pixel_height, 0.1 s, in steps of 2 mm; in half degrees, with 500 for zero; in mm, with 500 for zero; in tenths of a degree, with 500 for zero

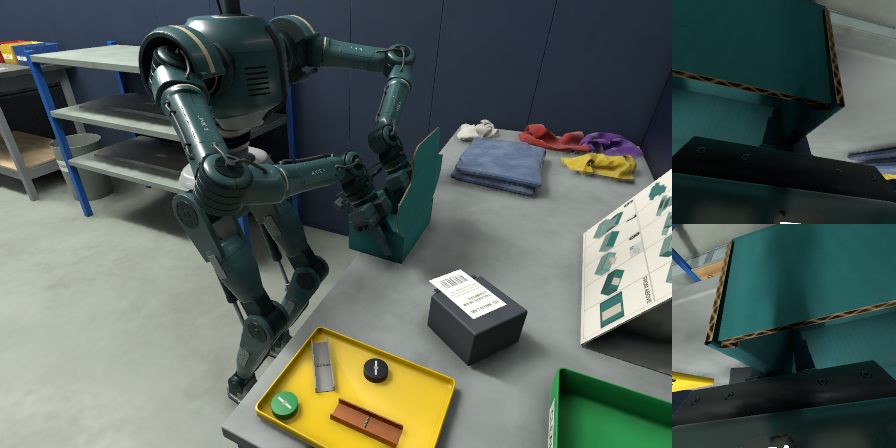R 123 508 765, 48 84 -26, 48 -1 88, 23. L 221 505 943, 49 83 -26, 48 -1 88, 9. Base. Camera 1341, 0 50 86, 100 0 0

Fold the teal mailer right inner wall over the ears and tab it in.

R389246416498501501491 L418207418501500499491 B500500500
